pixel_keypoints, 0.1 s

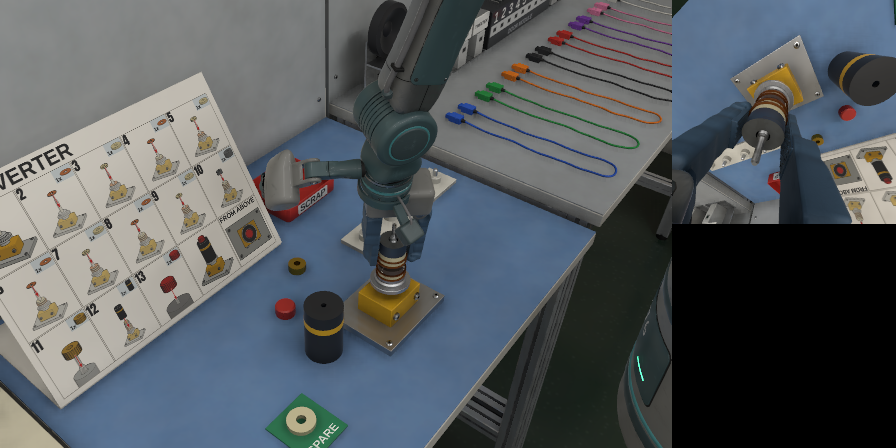R 56 39 956, -4 62 79, -99 6 -9, 40. Base. Camera 748, 1 -77 -64

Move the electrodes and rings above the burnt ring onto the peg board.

R547452495558534495521537496 B500500500
